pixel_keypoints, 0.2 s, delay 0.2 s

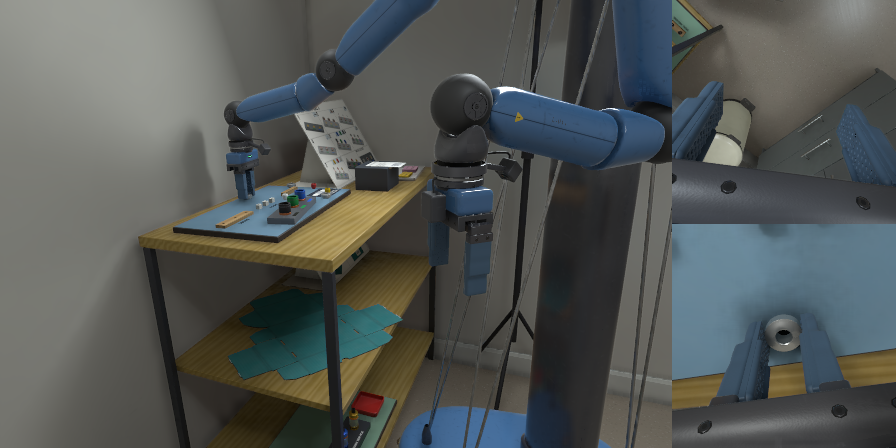R -261 -90 1331, 5 95 30, -38 30 -88, 28. L 167 64 636, 5 95 30, 24 28 -93, 94. Base. Camera 1200, -5 -95 -30

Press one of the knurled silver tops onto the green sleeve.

R415381467421443459418446477 L620442500 B500500500
